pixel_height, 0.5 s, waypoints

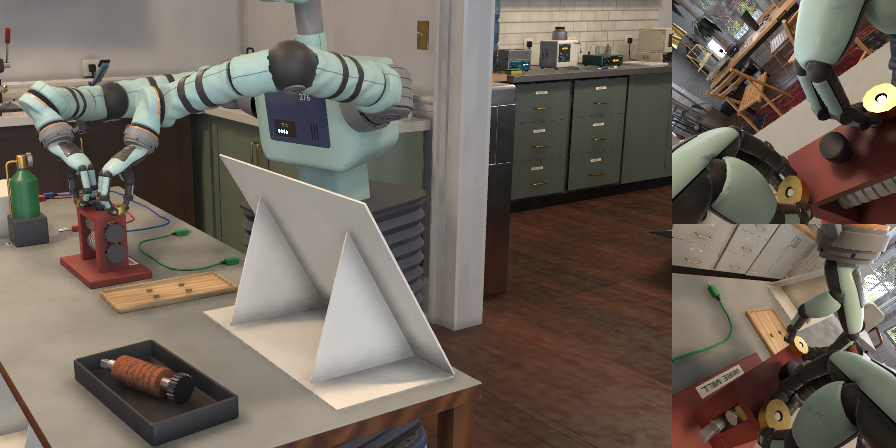R -494 359 1594, -1 100 1, 72 2 -69, 20, tips 11 24 104, 19 56 105, 3 56 104. L -406 359 1532, 1 100 0, 57 0 82, 21, tips 14 -23 104, 18 -57 105, 3 -57 105. Base. Camera 496, 0 25 97, 100 0 0

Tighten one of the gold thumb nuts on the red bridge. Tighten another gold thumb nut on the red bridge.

R081198136499614500485t505524491i498484495m501494498 L118206136500622501484t501476491i500515495m501509497 B500500500
